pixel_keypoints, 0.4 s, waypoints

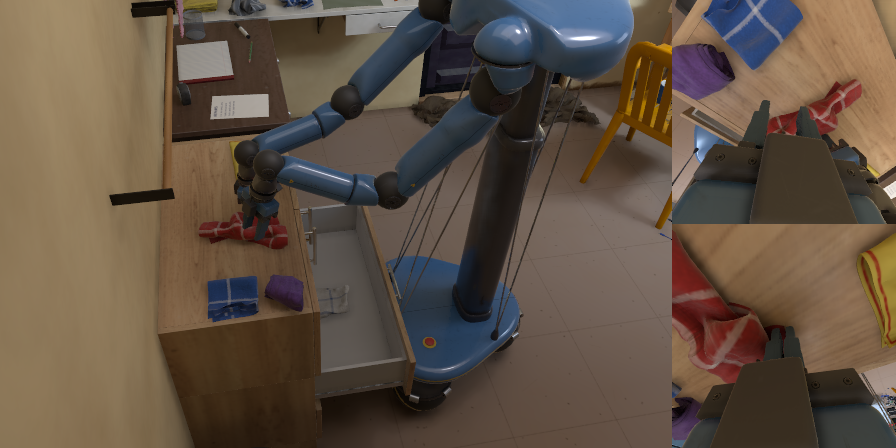R -251 -31 1884, -3 74 68, 23 -65 72, 7. L -220 15 1670, -25 71 65, -69 -60 40, 40. Base. Camera 2124, 1 -71 -71

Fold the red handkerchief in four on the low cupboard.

R414437500415490498419478501 L425457500 B500500500
